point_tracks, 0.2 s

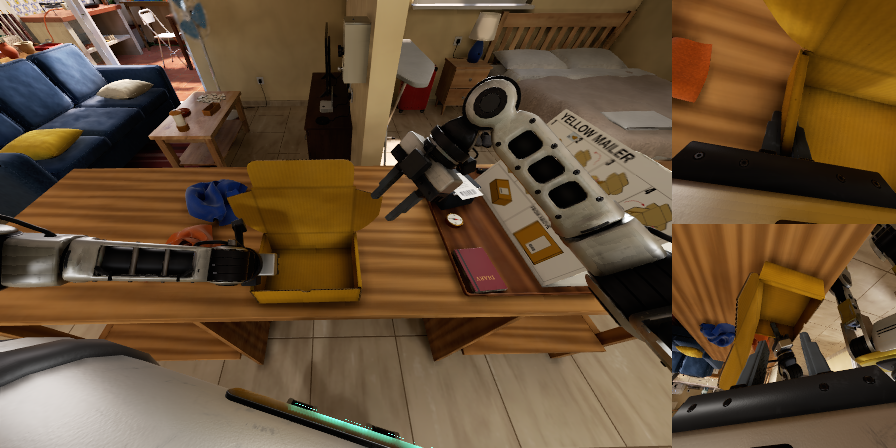R 94 -38 428, -55 58 60, 45 81 -38, 43. L -189 107 594, -2 17 99, 100 -1 2, 9. Base. Head 14 50. Camera 1348, 0 -65 -76
0: (435.9, 155.0, 0.357)
1: (375.8, 190.5, 0.440)
2: (393.3, 216.1, 0.416)
10: (247.1, 263.7, 0.476)
11: (269.4, 263.3, 0.594)
12: (258.3, 263.4, 0.594)
base: (0.000, 0.000, 0.000)
head: (0.242, 0.870)

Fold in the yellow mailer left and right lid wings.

0: (440.8, 136.8, 0.364)
1: (375.0, 168.7, 0.438)
2: (385.2, 192.4, 0.403)
10: (248.2, 265.2, 0.481)
11: (268.6, 264.8, 0.599)
12: (261.1, 264.9, 0.599)
head: (0.240, 0.869)
